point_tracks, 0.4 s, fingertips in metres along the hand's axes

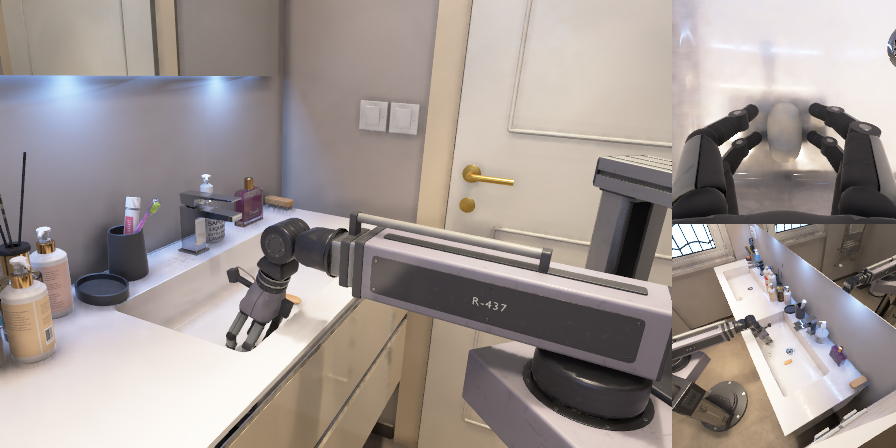R -170 236 941, -34 84 42, 38 -28 88, 56, tips 19 -36 147, 18 36 147, -18 36 147, -18 -36 147. Camera 1260, 5 -95 -31
0: (265.7, 295.5, 0.891)
1: (237.6, 353.2, 0.907)
2: (258.5, 333.8, 0.974)
3 thumb: (0.019, -0.036, 0.147)
4 index: (0.018, 0.036, 0.147)
5 middle: (-0.018, 0.036, 0.147)
6 ring: (-0.018, -0.036, 0.147)

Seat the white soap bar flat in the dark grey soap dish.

0: (266.0, 297.5, 0.892)
1: (238.0, 354.6, 0.909)
2: (258.2, 335.7, 0.974)
3 thumb: (0.019, -0.034, 0.147)
4 index: (0.018, 0.035, 0.147)
6 ring: (-0.018, -0.035, 0.147)
